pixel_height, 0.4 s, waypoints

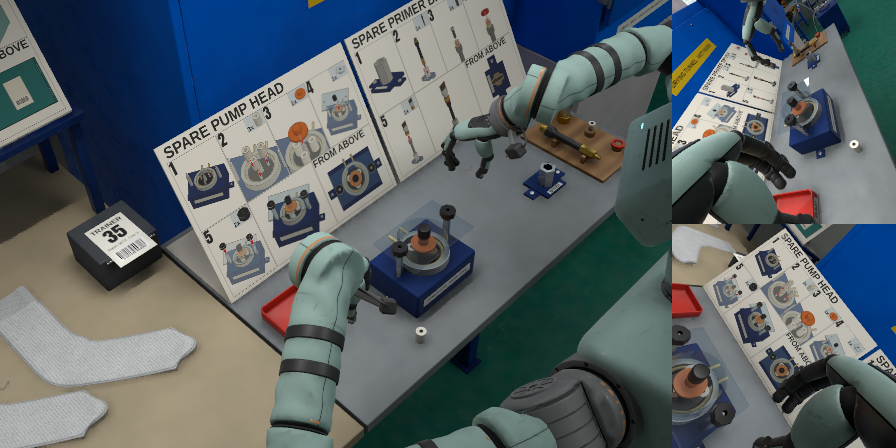R 189 947 1056, 0 100 0, -86 0 52, 33, tips 13 17 105, 20 63 105, 5 62 105. L 2 953 778, 0 100 -1, -22 -1 -98, 34, tips 13 -16 104, 20 -63 105, 5 -62 105. Base. Camera 1160, -2 71 70, 100 3 0

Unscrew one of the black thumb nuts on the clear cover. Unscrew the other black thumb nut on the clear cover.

R466167213500500500501t500499500i500500500m500500500 L377266190501553500501t500501500i500500500m500500500 B500500500
